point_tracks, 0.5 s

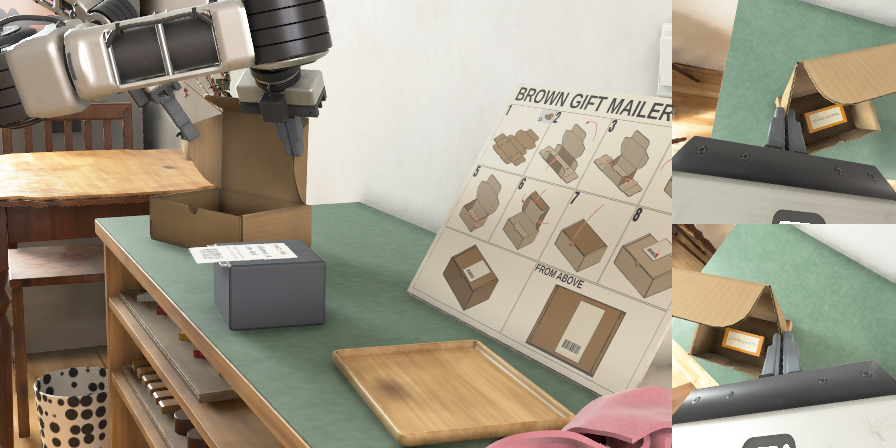R -60 -112 1445, 15 71 68, 95 9 -30, 2. L -234 -147 1610, 51 79 34, 34 18 -92, 2. Base. Camera 340, 1 -98 -20
0: (277.4, 76.9, 1.363)
1: (285.8, 144.5, 1.449)
2: (300.1, 145.5, 1.442)
10: (145.2, 68.1, 1.569)
11: (189.9, 131.8, 1.600)
12: (187.1, 130.6, 1.620)
base: (0.000, 0.000, 0.000)

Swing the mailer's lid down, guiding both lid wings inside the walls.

0: (292.9, 80.2, 1.353)
1: (287.4, 146.3, 1.442)
2: (311.5, 147.5, 1.437)
10: (140.3, 69.0, 1.592)
11: (185.6, 132.0, 1.603)
12: (185.3, 130.0, 1.637)
